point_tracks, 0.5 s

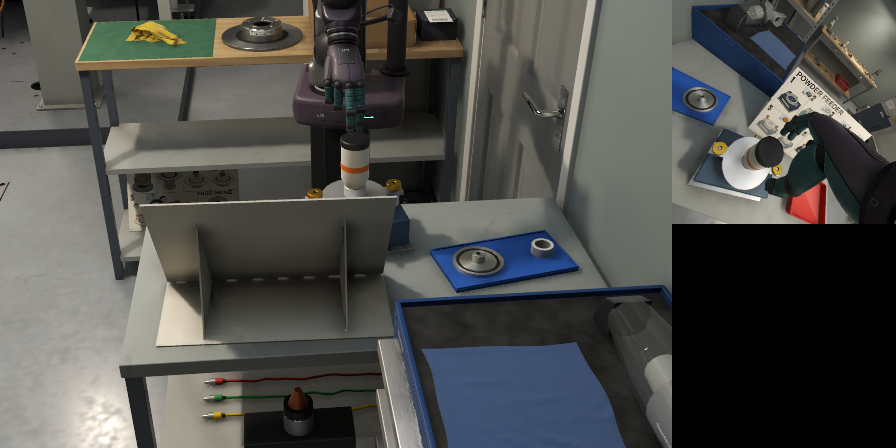R 32 -208 1621, 0 84 54, 8 54 -84, 71, tips 15 4 124, 24 90 125, 6 90 125, -10 40 66, -21 39 59. Base. Camera 958, 0 -85 -53
0: (352.4, 56.9, 1.556)
1: (349.5, 105.7, 1.659)
2: (353.8, 126.0, 1.582)
3: (0.015, 0.004, 0.124)
4: (0.024, 0.090, 0.125)
5: (0.006, 0.090, 0.125)
6: (-0.010, 0.040, 0.066)
7: (-0.021, 0.039, 0.059)
base: (0.000, 0.000, 0.000)

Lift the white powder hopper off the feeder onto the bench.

0: (355.7, 65.5, 1.551)
1: (352.2, 114.2, 1.654)
2: (357.5, 134.8, 1.576)
3: (0.015, 0.003, 0.124)
4: (0.024, 0.091, 0.125)
5: (0.006, 0.091, 0.125)
6: (-0.010, 0.040, 0.065)
7: (-0.021, 0.039, 0.060)
